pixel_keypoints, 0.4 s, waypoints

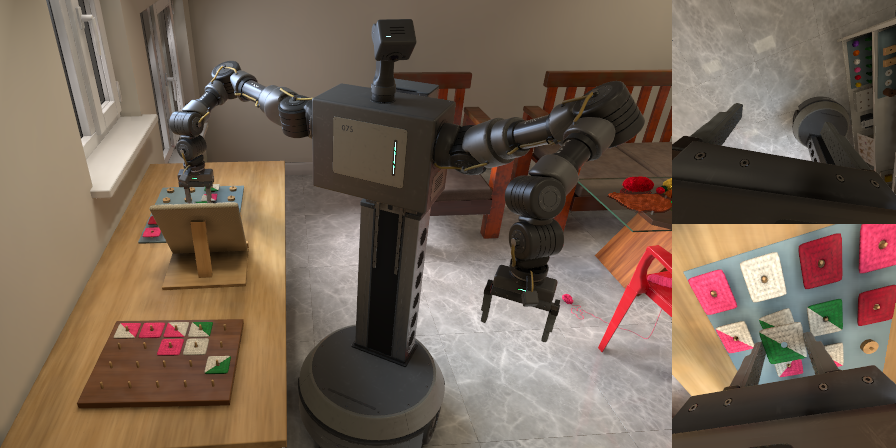R -471 -72 1808, -1 86 51, -100 3 -7, 55. L 364 206 1068, -1 86 51, -88 -25 40, 110. Base. Camera 947, 1 -86 -51

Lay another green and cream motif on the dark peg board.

R321444438337493440318494440 L688578500 B500500500
